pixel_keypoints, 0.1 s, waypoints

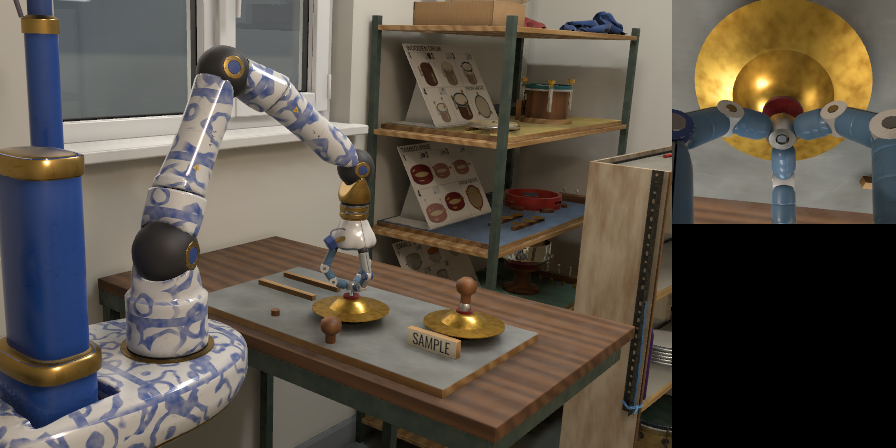R 33 133 1574, -3 98 22, -48 -21 85, 18, tips 0 -19 132, 15 8 132, -13 7 132. Base. Camera 1433, 3 -97 -23

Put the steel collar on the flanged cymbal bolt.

R517515501517601505512597497t500506497i492495495m508496494
